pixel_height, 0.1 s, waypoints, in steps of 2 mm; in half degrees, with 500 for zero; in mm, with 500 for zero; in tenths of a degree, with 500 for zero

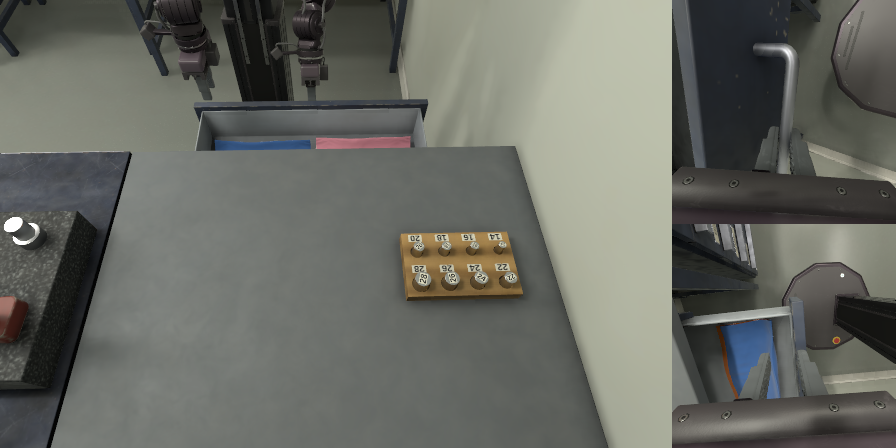R -296 682 746, -1 100 -1, 0 1 100, 30. L -60 820 823, 1 87 -50, -2 50 87, 12. Base. Camera 1626, 1 87 49, 100 -1 0

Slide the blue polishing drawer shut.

R207088472501499499501 L311119403498501499489 B500500500
